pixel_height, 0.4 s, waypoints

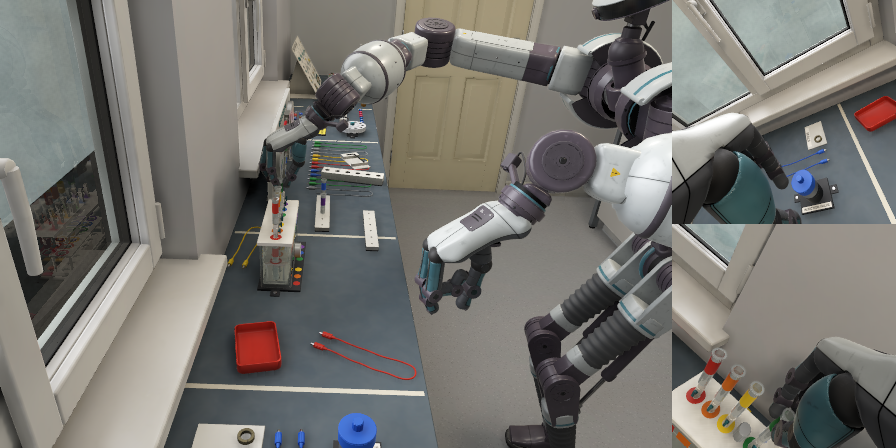R -116 539 1211, -11 99 2, -98 -10 -18, 2, tips 21 47 153, 34 69 155, 8 70 154. L 188 469 636, 0 100 -1, 96 0 28, 15, tips 22 -34 153, 23 -83 155, 9 -54 93. Base. Camera 777, 2 48 88, 100 -4 0

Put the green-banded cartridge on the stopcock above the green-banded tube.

R281181236500500500515t500491500i500511500m500510500 L448299307500500500499t500500500i500500500m500500500 B500500500
